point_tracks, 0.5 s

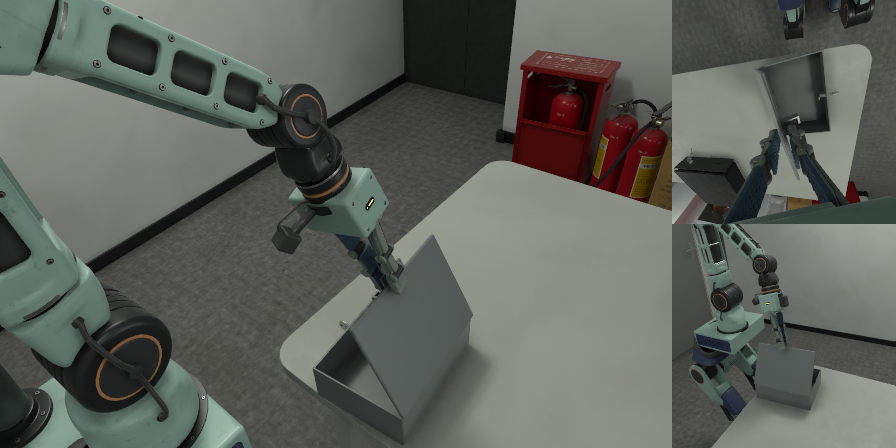R 70 73 709, 44 67 60, -75 -10 66, 17. Camera 727, -10 -78 -61
0: (348.9, 217.6, 0.637)
1: (397.0, 278.2, 0.697)
2: (375.3, 273.8, 0.721)

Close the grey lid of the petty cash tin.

0: (292.6, 233.8, 0.753)
1: (355.5, 285.8, 0.764)
2: (342.0, 290.4, 0.793)
